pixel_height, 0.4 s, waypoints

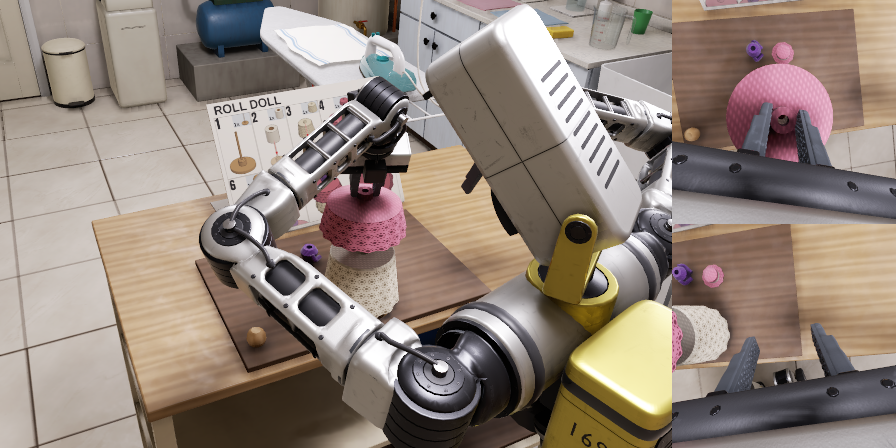R 279 569 1018, -22 90 37, 85 0 53, 58. L 62 543 939, -5 90 43, 99 1 11, 27. Camera 800, 1 55 84, 100 -2 0

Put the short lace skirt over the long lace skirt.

R482180231 L364202229500501500474
